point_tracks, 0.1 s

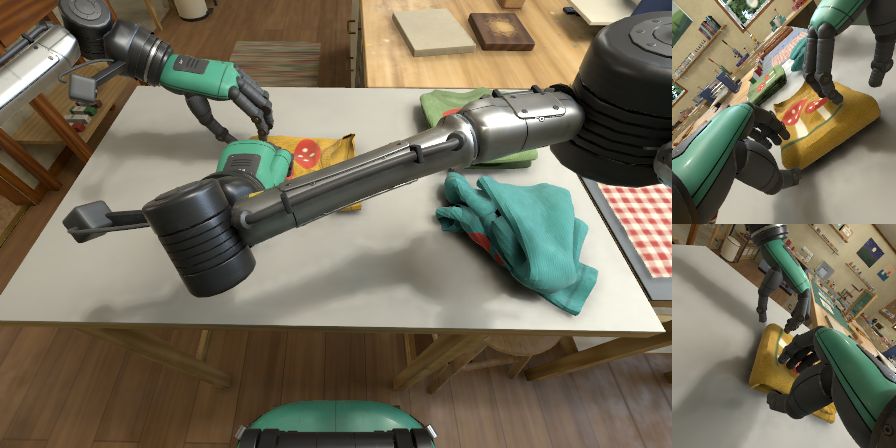R -110 -40 428, -2 27 96, -1 -96 27, 40, tips 15 19 125, 21 74 125, 4 74 126, -12 75 122, -28 77 109. L -144 -141 497, 31 54 78, -95 16 27, 40, tips 15 -20 125, 21 -74 125, 4 -74 126, -12 -75 122, -28 -77 109. Base. Head 0 46. Camera 1241, 0 -56 -83
0: (228.0, 151.9, 0.312)
1: (254.2, 215.2, 0.420)
2: (256.8, 174.3, 0.436)
3: (0.015, 0.019, 0.125)
4: (0.021, 0.074, 0.125)
5: (0.004, 0.074, 0.126)
6: (-0.012, 0.075, 0.122)
7: (-0.028, 0.077, 0.109)
10: (195.9, 64.9, 0.403)
11: (229.6, 139.2, 0.505)
12: (262.0, 130.4, 0.490)
13: (0.015, -0.020, 0.125)
14: (0.021, -0.074, 0.125)
15: (0.004, -0.074, 0.126)
16: (-0.012, -0.075, 0.122)
17: (-0.028, -0.077, 0.109)
base: (0.000, 0.000, 0.000)
head: (-0.001, 0.801)

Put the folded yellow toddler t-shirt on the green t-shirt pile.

0: (230.4, 155.4, 0.316)
1: (255.7, 217.1, 0.424)
2: (258.2, 176.7, 0.440)
3: (0.015, 0.019, 0.124)
5: (0.004, 0.075, 0.126)
10: (197.0, 68.2, 0.407)
11: (230.2, 141.2, 0.509)
12: (262.4, 132.6, 0.493)
13: (0.015, -0.019, 0.125)
14: (0.021, -0.075, 0.126)
15: (0.004, -0.074, 0.125)
16: (-0.012, -0.075, 0.121)
17: (-0.028, -0.078, 0.109)
